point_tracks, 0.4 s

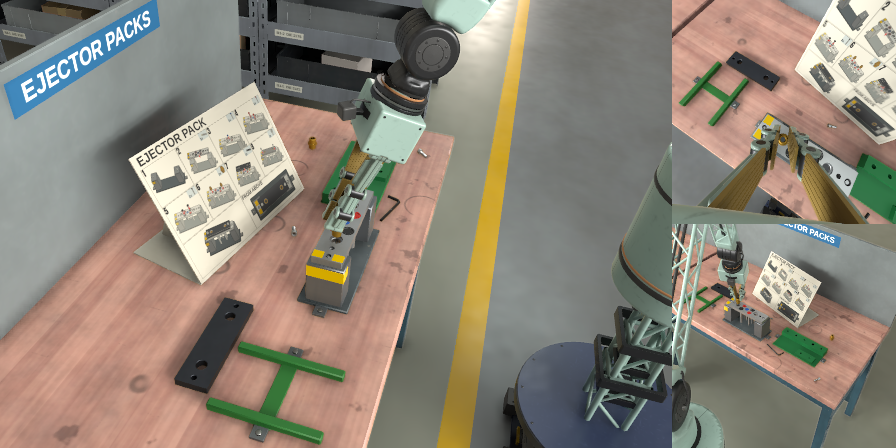R 1 -16 1060, -40 75 53, -15 -62 77, 16. Camera 821, 6 -78 -63
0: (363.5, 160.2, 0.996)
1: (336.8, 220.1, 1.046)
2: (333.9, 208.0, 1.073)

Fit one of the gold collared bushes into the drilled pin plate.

0: (362.8, 169.4, 1.006)
1: (335.8, 225.6, 1.062)
2: (334.2, 218.6, 1.078)
